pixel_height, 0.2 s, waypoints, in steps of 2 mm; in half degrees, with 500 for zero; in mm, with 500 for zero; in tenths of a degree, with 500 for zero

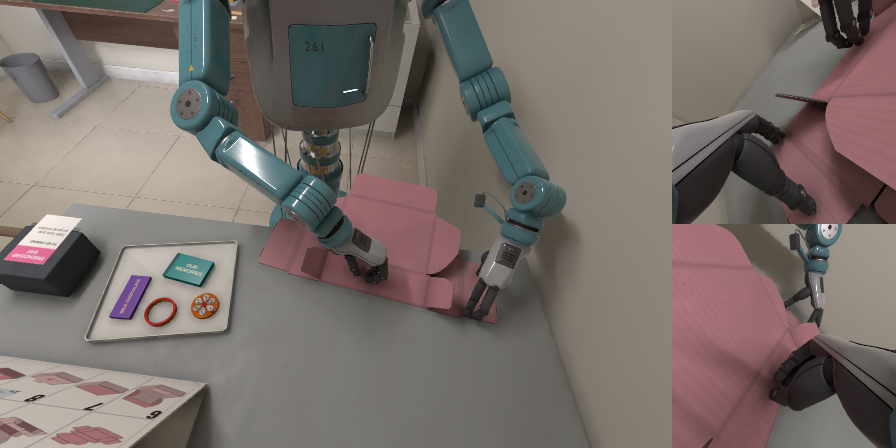R 87 561 332, 3 100 -1, 97 -3 -25, 10, tips 15 34 124, 21 59 125, 4 59 125. L 326 577 304, 0 100 -3, 46 2 89, 93, tips 15 7 125, 21 -101 126, 4 -101 125. Base. Camera 1333, 4 77 63, 100 -5 0

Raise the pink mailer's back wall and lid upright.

R361274376502499503510t500500500i502519503m500500500 L472291370503500500485t501492502i500500500m501508501 B500500500
